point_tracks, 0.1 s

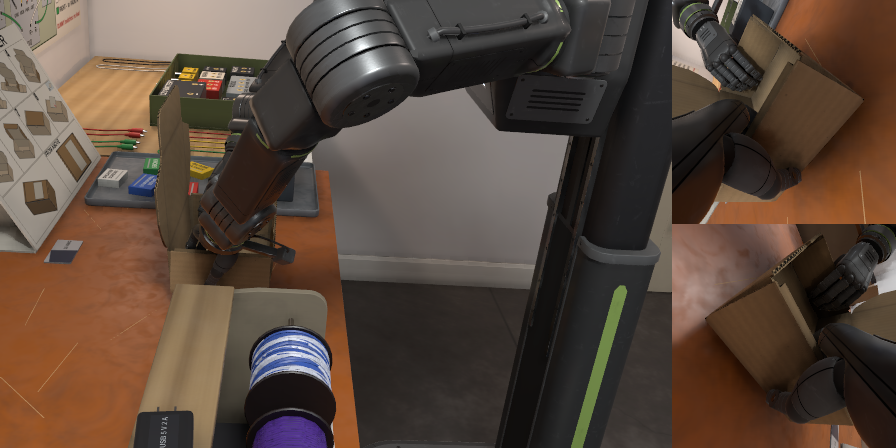R -191 0 1228, -43 84 32, 5 38 -93, 5, tips 13 32 103, 18 49 104, 4 49 105, -10 50 101, -23 56 92. L -178 84 1035, -40 82 40, 4 46 -89, 5, tips 12 -30 104, 18 -47 105, 4 -48 105, -11 -50 101, -23 -50 91. Base. Camera 563, 9 -90 -42
0: (248.4, 160.0, 1.190)
1: (220.3, 220.1, 1.240)
2: (218.9, 225.8, 1.216)
3: (0.013, 0.032, 0.103)
4: (0.018, 0.049, 0.104)
5: (0.004, 0.049, 0.105)
6: (-0.010, 0.050, 0.101)
7: (-0.023, 0.056, 0.092)
10: (237.6, 212.0, 0.987)
11: (206.9, 287.9, 1.024)
12: (208.9, 278.5, 1.046)
13: (0.012, -0.030, 0.104)
14: (0.018, -0.047, 0.105)
15: (0.004, -0.048, 0.105)
16: (-0.011, -0.050, 0.101)
17: (-0.023, -0.050, 0.091)
base: (0.000, 0.000, 0.000)

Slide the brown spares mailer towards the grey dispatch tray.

0: (248.2, 168.0, 1.196)
1: (220.1, 228.1, 1.243)
2: (219.0, 232.7, 1.225)
3: (0.012, 0.047, 0.097)
4: (0.018, 0.046, 0.102)
5: (0.003, 0.047, 0.104)
6: (-0.010, 0.048, 0.101)
10: (237.8, 221.3, 0.993)
11: (207.3, 295.5, 1.032)
12: (208.9, 287.9, 1.050)
13: (0.012, -0.046, 0.097)
14: (0.017, -0.041, 0.102)
15: (0.004, -0.046, 0.104)
